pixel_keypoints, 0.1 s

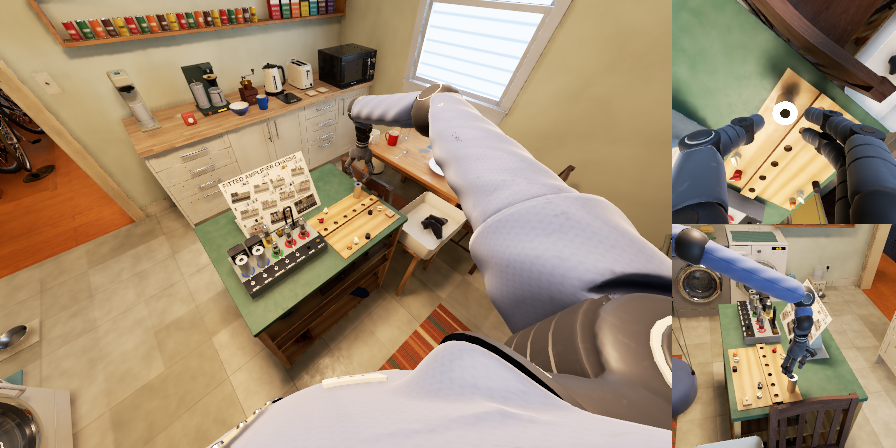R 119 -252 1181, -1 65 76, 96 23 -18, 50, tips 0 -37 176, 15 36 178, -15 35 178. Base. Head -17 49. Camera 1720, 1 -65 -76

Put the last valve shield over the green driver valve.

R524400504515428504528431504t500501500i500500500m500500500 B500500500
